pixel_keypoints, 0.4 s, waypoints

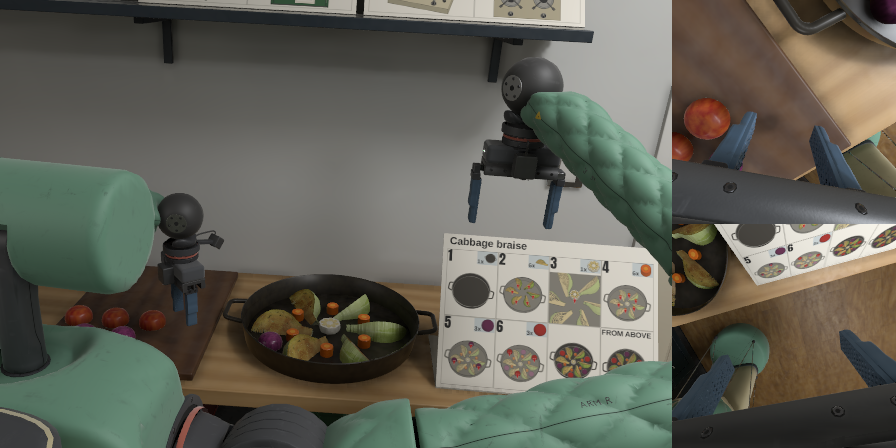R 283 -11 976, -5 93 36, 99 8 -6, 110. L -307 178 1220, -5 93 36, 59 32 -74, 57. Camera 705, 5 -93 -36

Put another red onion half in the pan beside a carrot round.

R684380500 L283556494297649496280626492
